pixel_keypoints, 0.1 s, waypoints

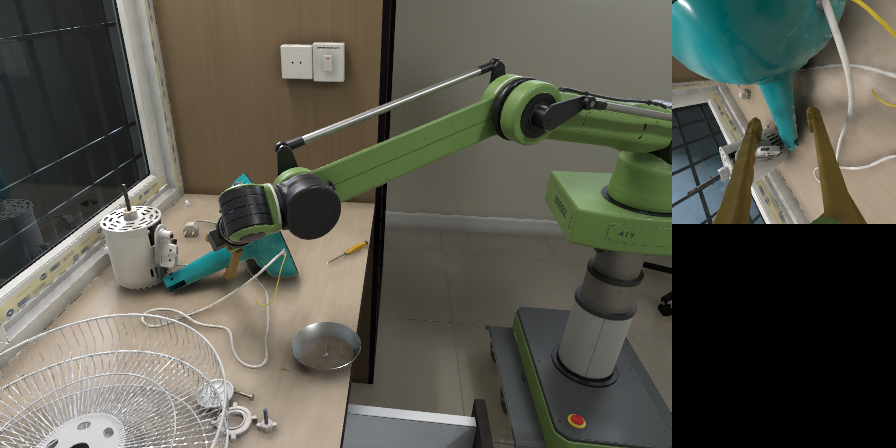R -241 64 989, -37 32 87, 47 87 -12, 70. Camera 606, 0 -89 -46

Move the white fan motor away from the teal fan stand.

R392522523374519520392574521
